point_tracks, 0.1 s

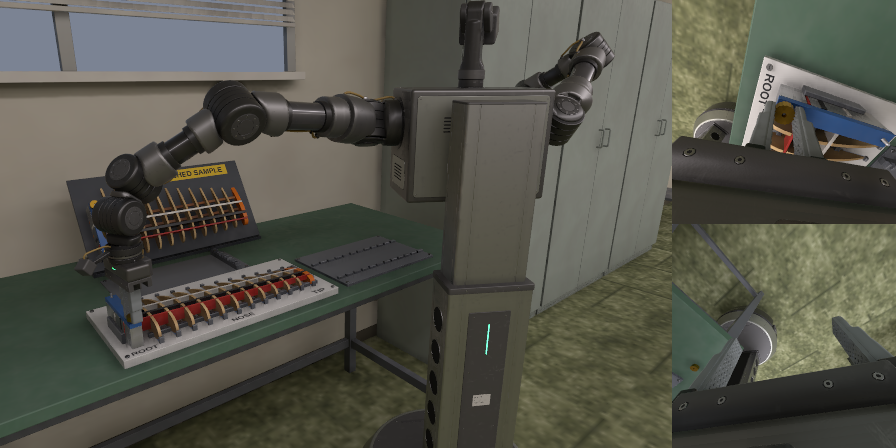R 654 -183 1803, 0 96 29, 96 -8 26, 110. L -412 184 1008, 0 96 30, -72 -21 67, 22. Base. Camera 1383, 0 -96 -29
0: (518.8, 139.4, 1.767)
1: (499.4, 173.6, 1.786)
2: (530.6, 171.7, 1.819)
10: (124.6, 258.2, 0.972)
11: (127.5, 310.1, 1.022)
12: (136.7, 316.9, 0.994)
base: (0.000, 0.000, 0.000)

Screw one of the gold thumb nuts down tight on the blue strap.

0: (518.6, 139.3, 1.767)
1: (499.2, 173.5, 1.786)
2: (530.4, 171.6, 1.819)
10: (123.3, 258.4, 0.971)
11: (131.0, 311.6, 1.016)
12: (130.5, 316.0, 0.998)
